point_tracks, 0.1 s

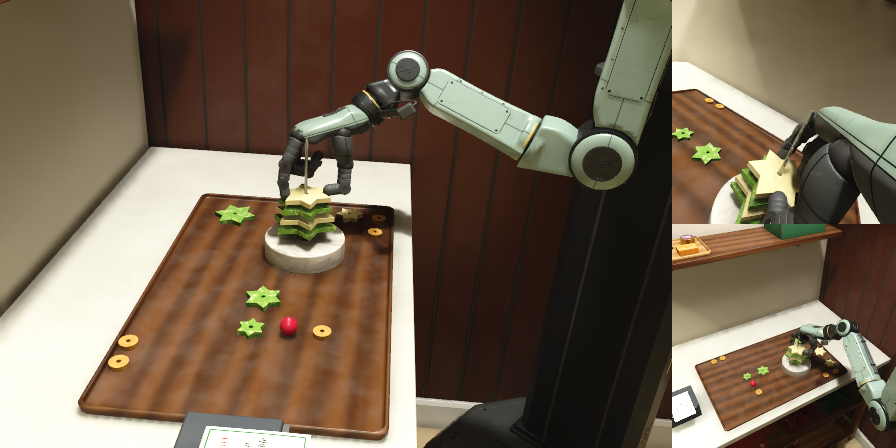R -49 -53 1159, -24 95 19, -96 -20 -19, 32, tips 22 22 129, 28 93 151, 8 52 90, -14 48 79. Base. Camera 624, 4 -88 -47
0: (322.9, 122.3, 1.137)
1: (320.8, 194.9, 1.164)
2: (291.4, 188.4, 1.154)
3: (0.022, 0.022, 0.129)
4: (0.028, 0.093, 0.151)
5: (0.008, 0.052, 0.090)
6: (-0.014, 0.048, 0.079)
base: (0.000, 0.000, 0.000)

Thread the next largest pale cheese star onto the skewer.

0: (323.1, 122.1, 1.137)
1: (322.6, 195.1, 1.165)
2: (290.0, 187.9, 1.154)
4: (0.028, 0.106, 0.151)
